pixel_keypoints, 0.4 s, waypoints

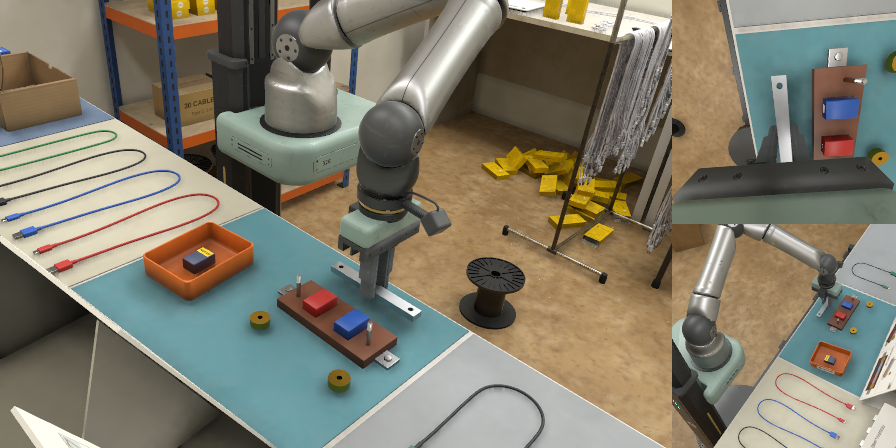R 53 84 842, -6 85 52, -70 34 -63, 17. Base. Camera 1337, 5 -85 -52

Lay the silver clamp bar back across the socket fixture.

R526443430524561430514569441 B500500500
